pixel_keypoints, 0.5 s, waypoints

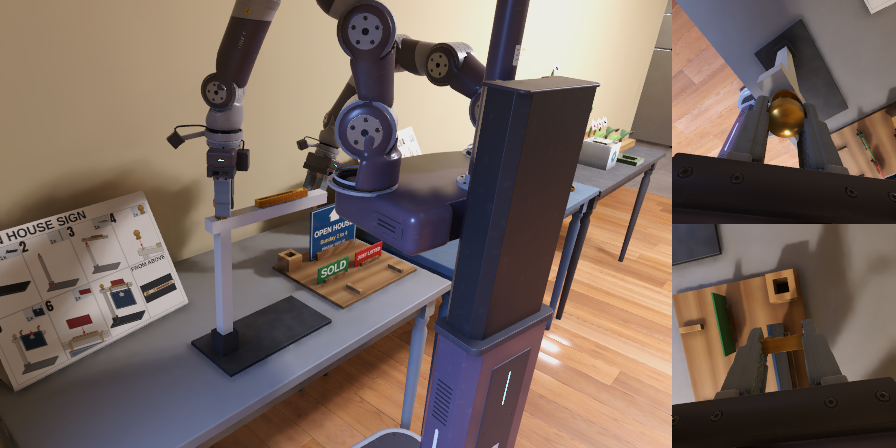R -71 -75 1507, -32 94 6, -72 -29 63, 36. L -216 -34 1029, -7 92 39, -3 -39 92, 31. Base. Camera 746, 6 -91 -40

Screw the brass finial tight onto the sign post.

R490371476482435478471430475 L387361487391442499384463476 B500500500
